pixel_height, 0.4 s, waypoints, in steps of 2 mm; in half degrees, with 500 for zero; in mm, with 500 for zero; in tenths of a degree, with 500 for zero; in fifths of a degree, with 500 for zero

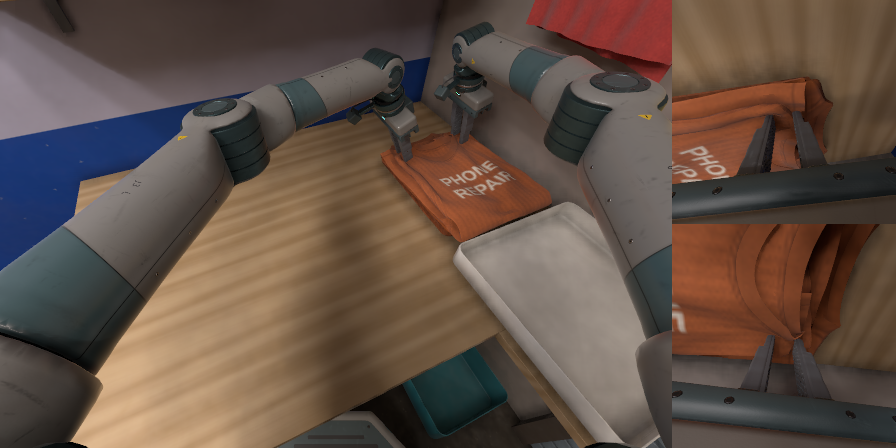R 354 486 736, 24 95 18, -42 -6 90, 27. L 182 485 656, 36 90 23, -42 -6 90, 27. Base. Head 0 50. Camera 1349, 0 77 64, 100 0 0

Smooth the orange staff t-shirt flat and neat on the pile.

R460135431499500499492 L404153430499500500492 B500500500
